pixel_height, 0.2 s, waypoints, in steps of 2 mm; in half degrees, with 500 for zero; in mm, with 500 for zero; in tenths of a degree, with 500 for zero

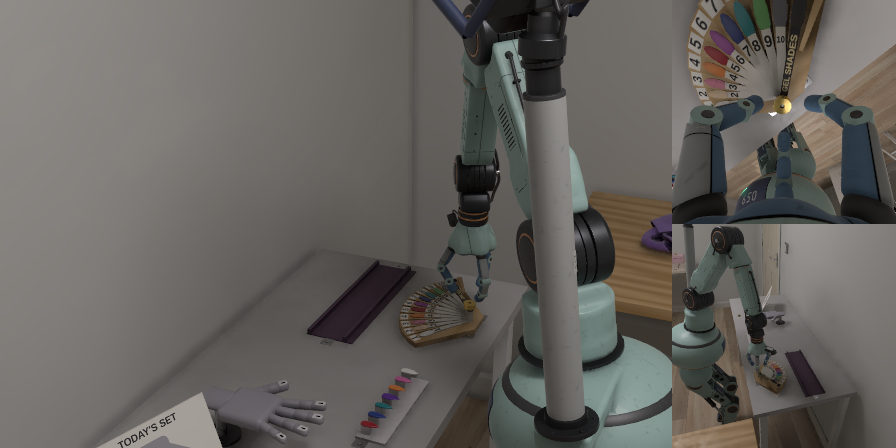R 250 886 1689, 0 100 2, 98 0 -19, 54, tips 0 -35 146, 30 17 146, -30 18 146. Base. Camera 1753, -1 40 92, 100 3 0

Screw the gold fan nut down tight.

R481255469526500497502t500499500i501501500m499501500 B500500500
